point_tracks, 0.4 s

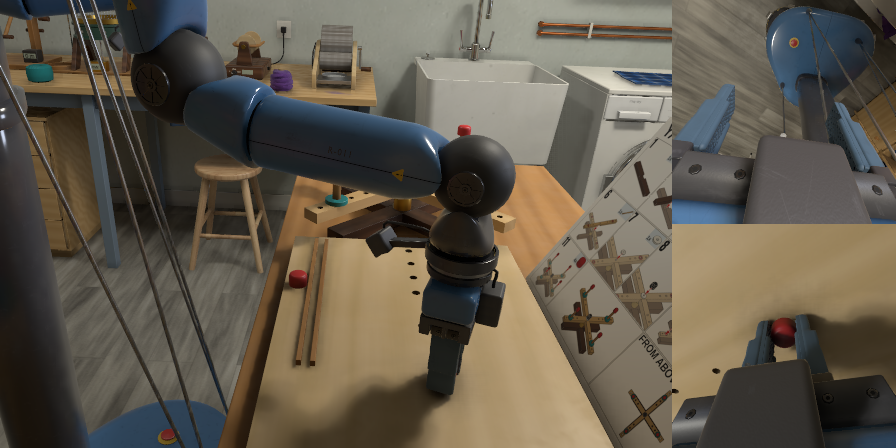R 117 159 609, -3 91 42, -38 38 -85, 25. L -304 -209 1054, -3 91 42, 39 40 -83, 94. Base. Camera 438, 3 -91 -42
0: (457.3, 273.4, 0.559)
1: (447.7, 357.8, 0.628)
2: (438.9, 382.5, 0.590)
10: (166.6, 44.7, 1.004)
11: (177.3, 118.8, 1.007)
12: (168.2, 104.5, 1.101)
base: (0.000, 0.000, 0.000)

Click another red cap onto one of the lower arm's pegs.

0: (474.0, 194.5, 0.590)
1: (460.6, 288.2, 0.649)
2: (459.4, 297.0, 0.631)
10: (166.6, 44.6, 1.003)
11: (177.2, 118.7, 1.006)
12: (168.2, 104.5, 1.101)
